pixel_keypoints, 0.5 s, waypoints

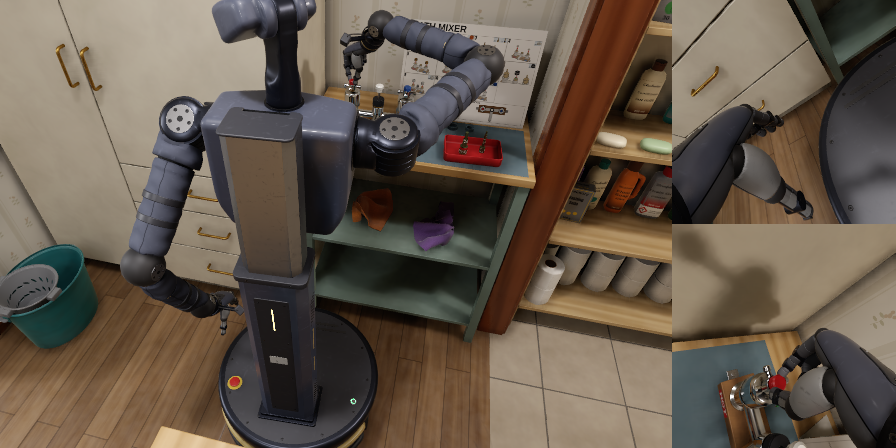R 52 -448 1429, -1 72 69, -52 -59 61, 6, tips 16 31 124, 16 61 125, 6 45 63, -10 43 56, -22 42 51. L -351 304 1519, -1 73 68, -16 67 -72, 96, tips 15 12 123, 21 -106 124, 4 -106 125, -13 -107 122, -28 -104 102. Base. Camera 1673, 1 -73 -68

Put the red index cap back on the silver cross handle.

R517223498517282500514279496t505537482i507466482m500500500r500500500l500500501 L387602500 B500500500
